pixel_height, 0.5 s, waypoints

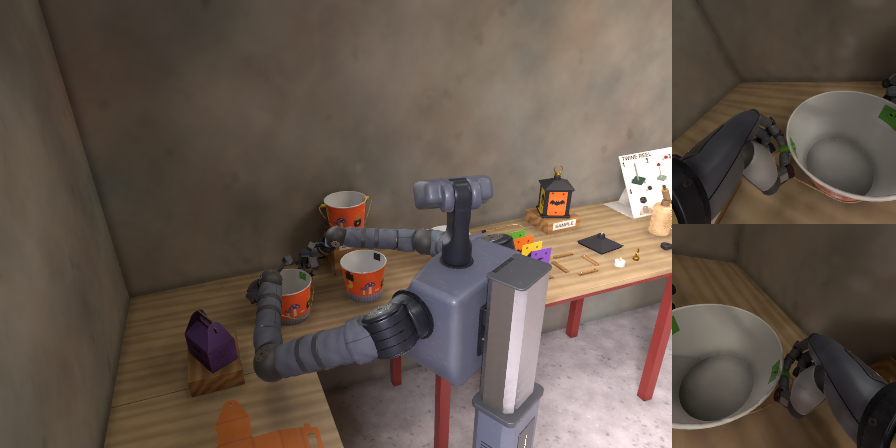R -181 942 1547, -23 97 -8, -71 -10 70, 0, tips 17 35 105, 19 56 107, 6 44 71, -10 40 63, -21 39 57. L -302 942 1400, 15 91 38, 82 10 -57, 0, tips 17 -34 105, 20 -56 107, 7 -44 71, -10 -40 63, -21 -39 57. Base. Camera 1063, -3 43 90, 100 7 0

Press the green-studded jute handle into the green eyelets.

R302275121499515501499t502516491i503483489m500500495r500500495l500500497 L270297121502488499501t502484491i502517490m500500495r500500495l500499496 B500500500
